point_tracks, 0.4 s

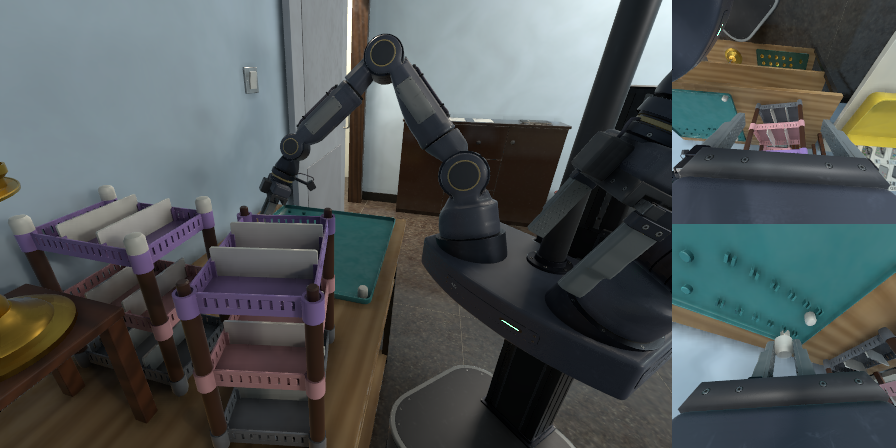R -209 -15 912, -44 86 24, 35 41 -84, 25. L 236 27 336, -39 77 50, -29 42 -86, 110. Base. Camera 1273, 0 -90 -43
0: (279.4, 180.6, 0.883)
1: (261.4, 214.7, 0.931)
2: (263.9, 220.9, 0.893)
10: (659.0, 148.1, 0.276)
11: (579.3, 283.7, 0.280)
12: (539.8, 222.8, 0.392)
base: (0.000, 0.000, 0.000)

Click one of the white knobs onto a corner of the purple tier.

0: (286.6, 158.0, 0.769)
1: (266.8, 200.6, 0.803)
2: (268.7, 203.4, 0.786)
10: (659.9, 148.3, 0.275)
11: (579.9, 284.0, 0.280)
12: (540.1, 222.9, 0.392)
